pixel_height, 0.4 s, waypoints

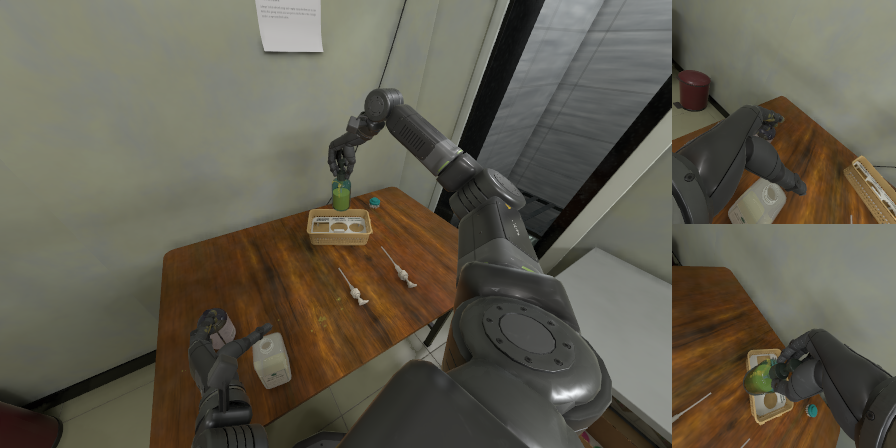R 21 309 625, 0 100 -2, -80 1 60, 23, tips 15 27 125, 21 65 126, 4 64 125, -13 58 122, -28 60 109. L -189 437 221, 15 42 90, 99 0 -17, 96, tips 15 12 123, 22 -106 124, 4 -106 126, -13 -107 121, -28 -102 104. Base. Head -42 38. Camera 673, 1 63 78, 100 -1 0

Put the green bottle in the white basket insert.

R349178314502528499485t500504499i499497499m500498499 L237322236499500500500t500500500m500500500l499497498 B500500500
